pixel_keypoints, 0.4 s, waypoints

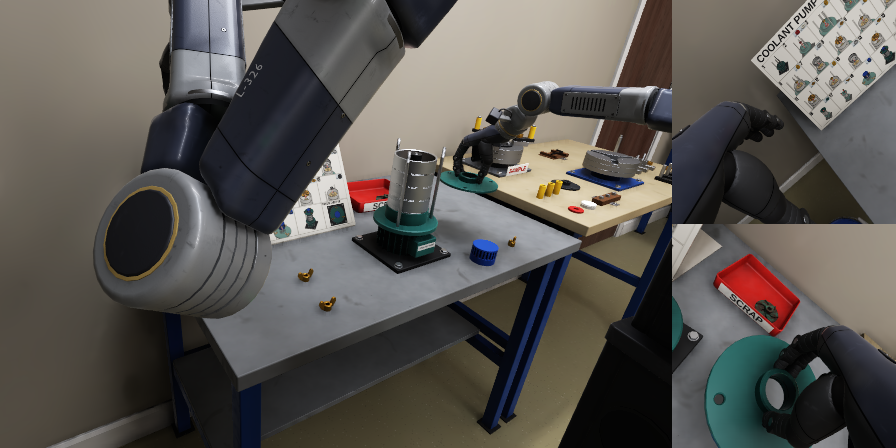R 333 -122 1064, -9 89 44, -56 -41 72, 42, tips 14 19 124, 25 75 125, 6 76 125, -10 43 56, -22 42 51. L -174 -130 593, -8 90 44, 41 43 -81, 96, tips 15 12 123, 21 -106 124, 4 -106 125, -13 -107 122, -28 -104 102. Base. Camera 491, 8 -90 -43

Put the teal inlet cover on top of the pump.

R647293449643374456628367447t506543483i497476493m499479493r500500500l501500500 L370218499382376499368344499 B500500500
